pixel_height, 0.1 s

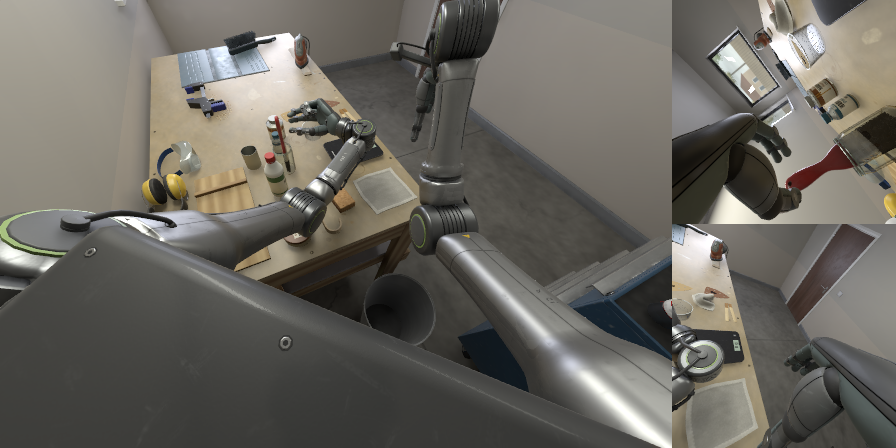R 218 347 544, 0 100 0, 37 0 93, 114, tips 18 -13 147, 25 124 148, 5 125 149, -15 125 145, -33 123 122. L -145 456 695, -99 -1 -15, 15 4 -99, 48, tips 18 -22 148, 28 -87 149, 7 -88 149, -12 -48 73, -26 -47 66. Camera 653, 0 84 54, 100 0 0

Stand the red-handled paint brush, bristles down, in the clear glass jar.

R419119305500500500500 L300111235500500500508t500504500i500496500m500495500r500500501l500500504
